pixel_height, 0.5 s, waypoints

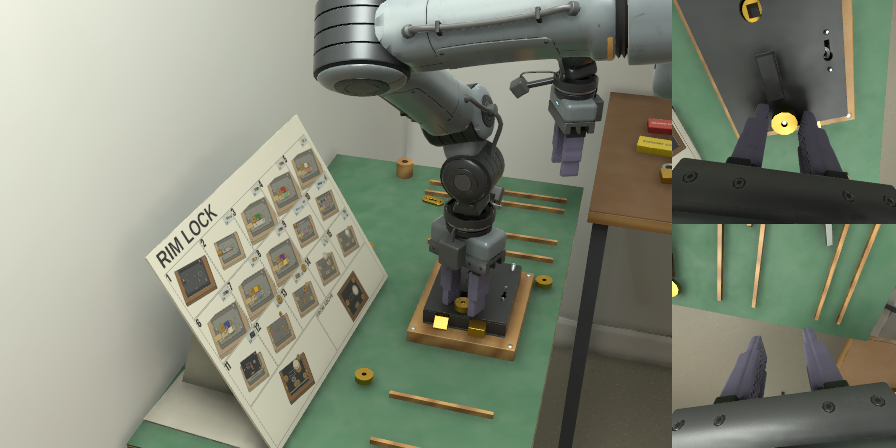R 370 694 1335, 0 100 0, -7 0 100, 40. L 170 762 1046, 0 100 0, 74 0 -67, 33. Base. Camera 826, -1 52 86, 100 2 0

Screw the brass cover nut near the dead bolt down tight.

R564161132 L463292075500498500495 B500500500
